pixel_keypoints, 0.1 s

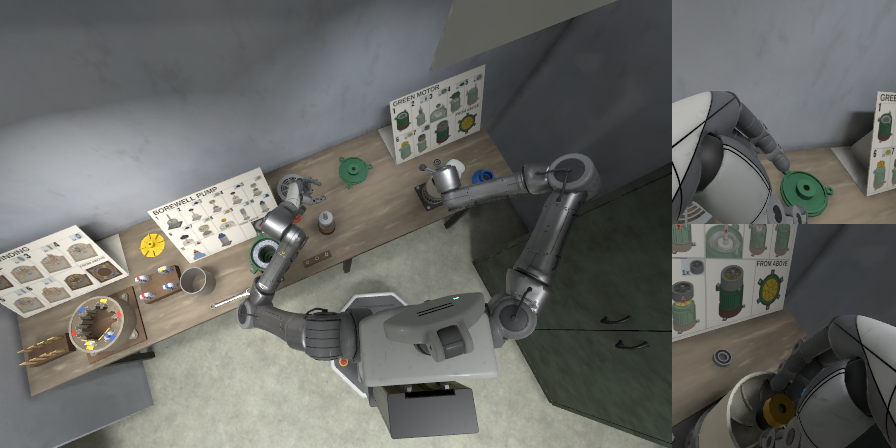R 414 -178 1352, 2 28 96, 65 -73 20, 35, tips 14 25 134, 26 76 135, 7 77 135, -11 43 68. L -56 -115 1228, 74 -6 67, 32 91 -27, 21, tips 14 -25 134, 17 -77 135, 7 -47 80, -11 -44 71. Base. Camera 1436, -1 -28 -96

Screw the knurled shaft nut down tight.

R616408500606437500608422500t500500500i500500500m500500500r500500502 L455449500485455501482443499t500500500i500501500m500500500r500500500 B500500500
